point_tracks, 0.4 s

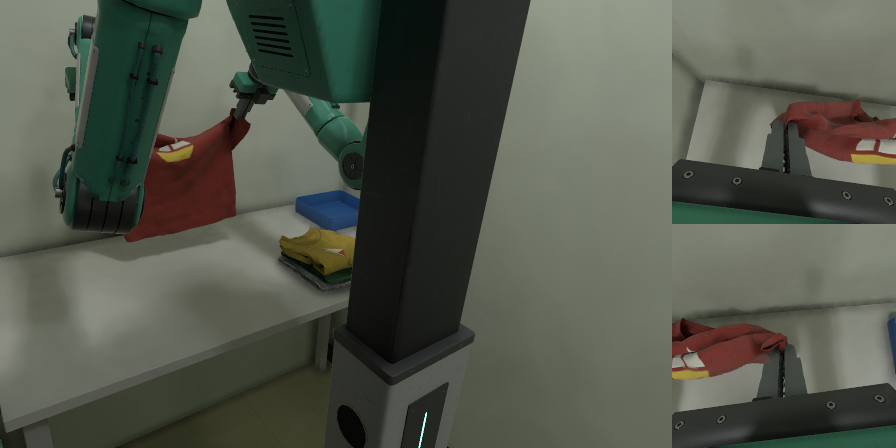R -251 -289 1233, -52 57 64, 69 -16 70, 3. L -521 -232 1022, -41 53 74, 80 -16 57, 3. Base. Camera 603, 9 -92 -38
0: (258.1, 77.9, 1.157)
1: (235.5, 113.0, 1.225)
2: (242.9, 113.1, 1.241)
10: (97.8, 74.1, 0.933)
11: (101.2, 116.3, 1.028)
12: (89.7, 116.7, 1.015)
base: (0.000, 0.000, 0.000)

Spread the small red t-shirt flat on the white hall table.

0: (259.4, 78.0, 1.159)
1: (237.3, 113.1, 1.228)
2: (243.7, 113.2, 1.242)
10: (99.9, 73.7, 0.935)
11: (102.3, 115.9, 1.030)
12: (92.3, 116.2, 1.018)
